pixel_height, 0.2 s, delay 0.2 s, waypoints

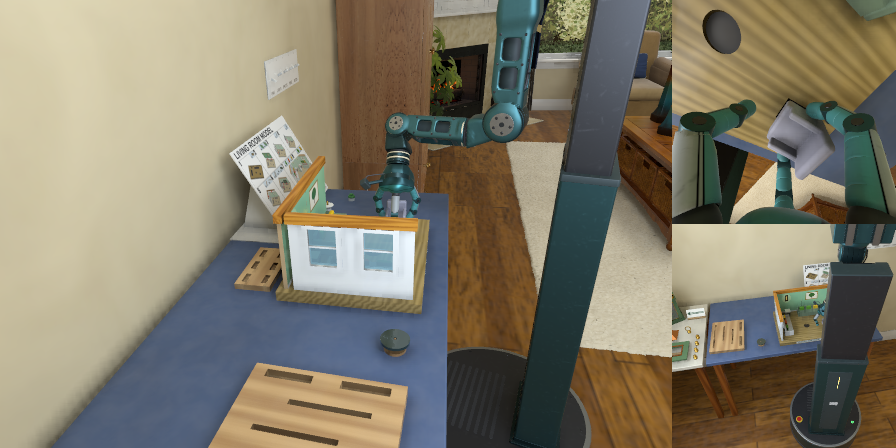R 137 557 1144, -1 100 6, 18 -5 98, 65, tips 0 -46 153, 34 19 153, -33 19 153. Base. Camera 631, -2 44 90, 100 5 0

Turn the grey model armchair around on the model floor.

R394217074491501504485t500500500i494497499m505497499 B500500500
